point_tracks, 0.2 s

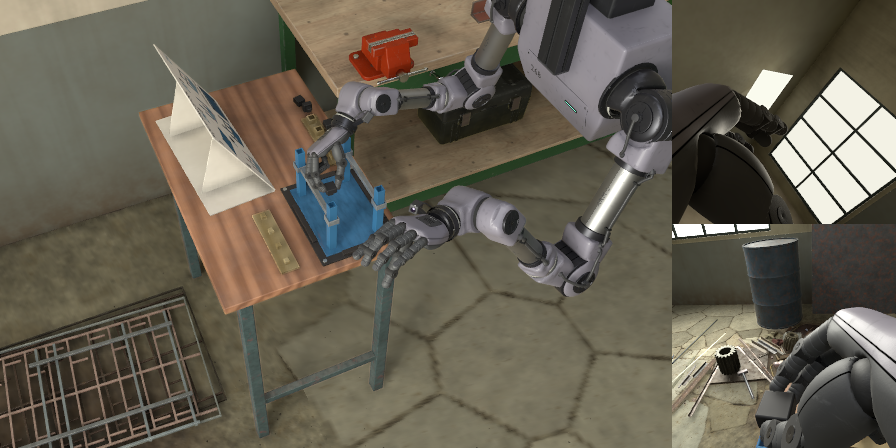R -15 -92 1845, 14 98 13, -94 17 -29, 21, tips 15 29 124, 22 65 125, 5 65 125, -12 43 56, -28 40 51. L 67 76 1297, -61 79 -11, 38 41 83, 96, tips 15 12 123, 26 -105 124, 5 -106 125, -16 -106 122, -40 -102 103. Base. Camera 1569, 1 -65 -76
0: (321.8, 133.9, 1.830)
1: (336.8, 183.0, 1.851)
2: (320.5, 185.7, 1.839)
3: (0.015, 0.029, 0.124)
4: (0.022, 0.065, 0.125)
5: (0.005, 0.065, 0.125)
6: (-0.012, 0.043, 0.056)
7: (-0.028, 0.040, 0.051)
10: (418.0, 211.9, 1.311)
11: (386.4, 280.6, 1.345)
12: (362.9, 255.3, 1.249)
13: (0.015, 0.012, 0.123)
14: (0.026, -0.105, 0.124)
15: (0.005, -0.106, 0.125)
16: (-0.016, -0.106, 0.122)
17: (-0.040, -0.102, 0.103)
base: (0.000, 0.000, 0.000)

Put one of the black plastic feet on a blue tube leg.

0: (322.5, 140.5, 1.829)
1: (334.6, 190.1, 1.848)
2: (324.2, 191.8, 1.840)
3: (0.019, 0.060, 0.111)
4: (0.021, 0.049, 0.120)
5: (0.005, 0.048, 0.118)
10: (418.0, 212.0, 1.310)
11: (386.4, 280.6, 1.345)
12: (362.9, 255.4, 1.249)
